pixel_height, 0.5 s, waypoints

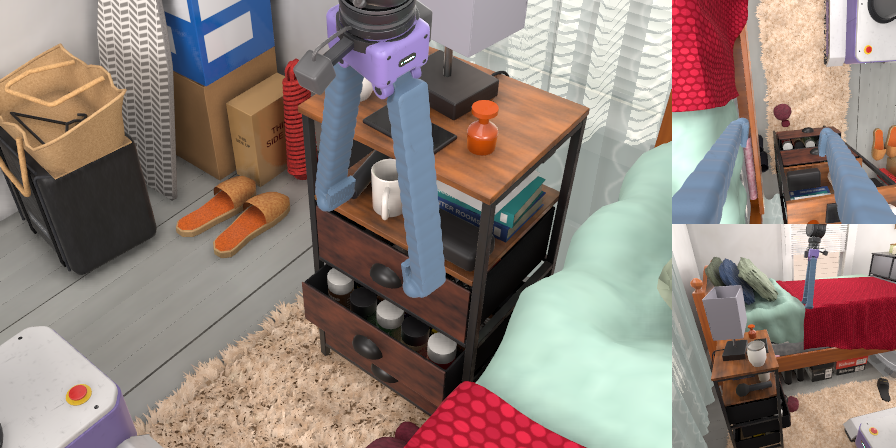R 24 619 661, 0 98 19, -61 -15 78, 131. Camera 1102, -3 67 74, 100 4 0

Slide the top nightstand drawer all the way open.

R352246400532527502470
